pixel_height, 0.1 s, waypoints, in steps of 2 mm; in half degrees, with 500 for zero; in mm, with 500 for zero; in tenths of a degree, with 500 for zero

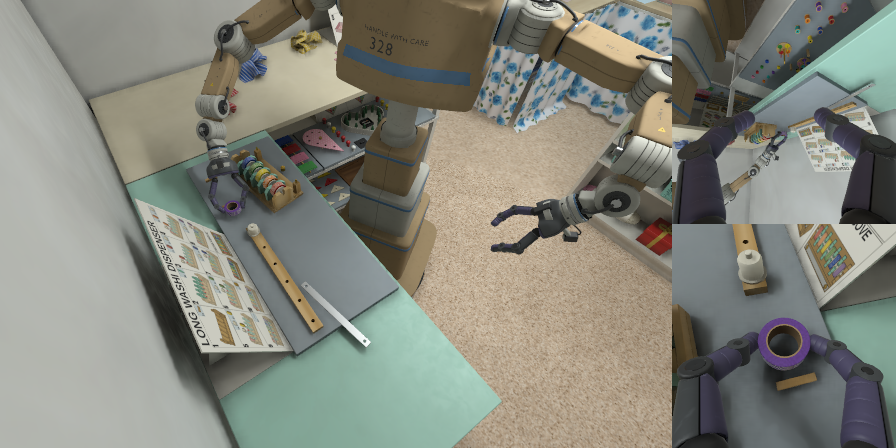R -315 829 699, 25 64 -73, -95 0 -32, 42, tips 0 -30 146, 0 29 146. L 377 668 480, -62 77 17, -27 0 -96, 57, tips 0 37 146, 0 -36 146. Base. Camera 1675, 0 80 61, 100 0 0

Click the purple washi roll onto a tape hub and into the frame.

R232202437499499501486t500517495i500476492 L496233504500500501501t500500500i500500500 B500500499
